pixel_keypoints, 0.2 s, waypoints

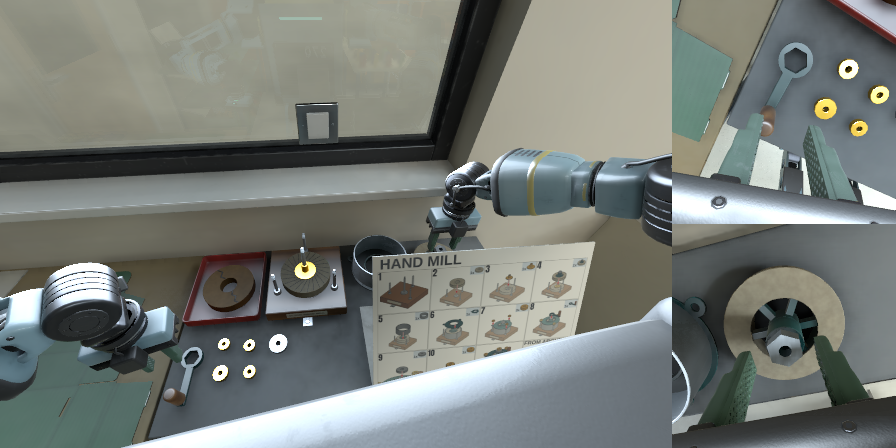R 289 57 716, 1 72 69, 100 -7 6, 51. L -311 243 471, 0 71 70, 94 -25 24, 36. Base. Head -12 45. Camera 1435, 0 -71 -71

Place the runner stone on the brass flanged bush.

R614495534589541531614539531 L289658500 B499500500 E500500
